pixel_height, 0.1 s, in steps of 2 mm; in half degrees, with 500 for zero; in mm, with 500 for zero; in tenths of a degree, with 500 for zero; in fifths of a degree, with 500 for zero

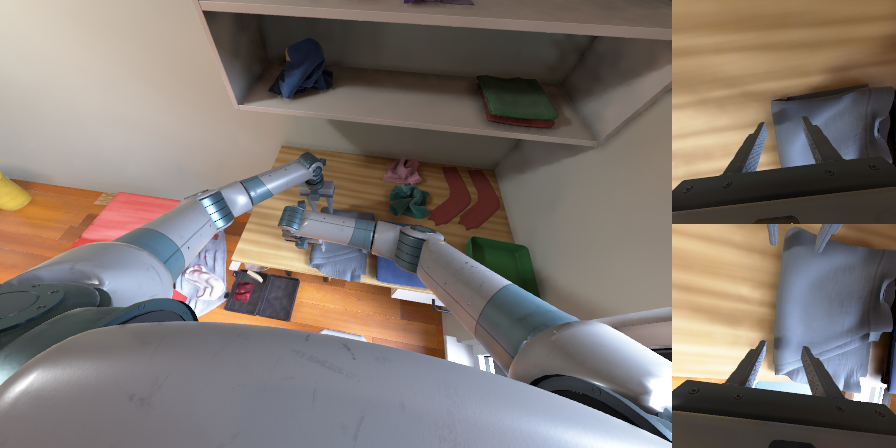R -86 784 379, 13 98 15, 98 -10 -19, 62. L -56 785 559, 11 99 3, 98 -10 -18, 62. Base. Head 10 58. Camera 1642, 0 85 53, 100 0 0

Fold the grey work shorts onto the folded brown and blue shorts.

R313248421500500500500 L322211420500500501500 B500500500
